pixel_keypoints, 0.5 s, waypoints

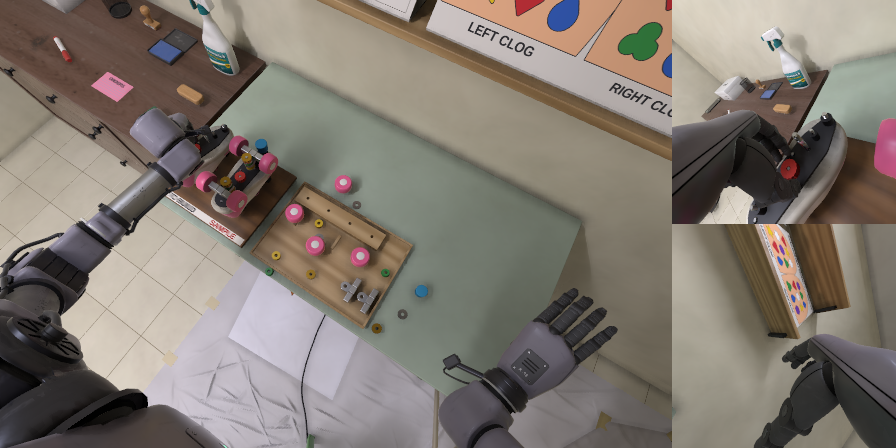R 369 165 547, 82 -18 54, 18 -82 -54, 96, tips 15 -12 123, 26 105 124, 5 106 125, -16 106 122, -40 102 103. L -369 -202 857, 1 36 93, 39 86 -34, 33, tips 15 -23 125, 23 -71 126, 5 -71 125, -11 -40 66, -27 -37 59. Base. Head 33 69. Camera 869, 0 -36 -93

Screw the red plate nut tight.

R683689500m500500500r500500500 L336339505363391509352378500t500500500i500500500m500499500r500500500l500500499 B500500500 E499500
